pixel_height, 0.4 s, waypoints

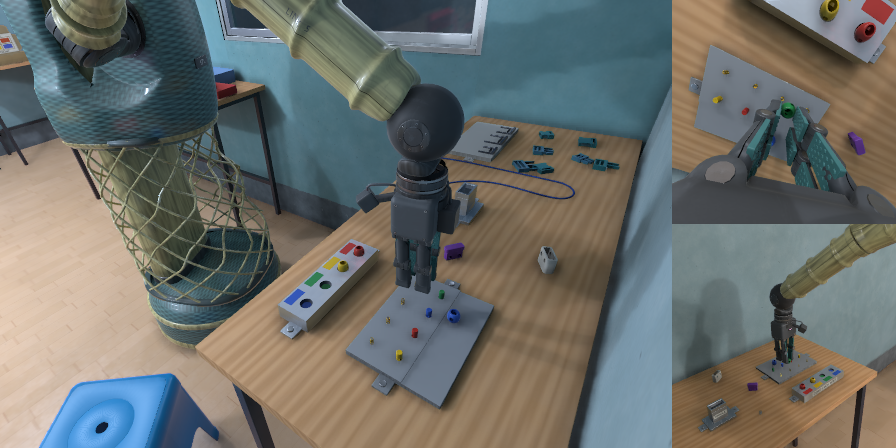R 94 388 420, 1 100 0, 47 0 88, 18. Camera 465, -4 57 82, 100 7 0

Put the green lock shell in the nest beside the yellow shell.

R360267075500499501495
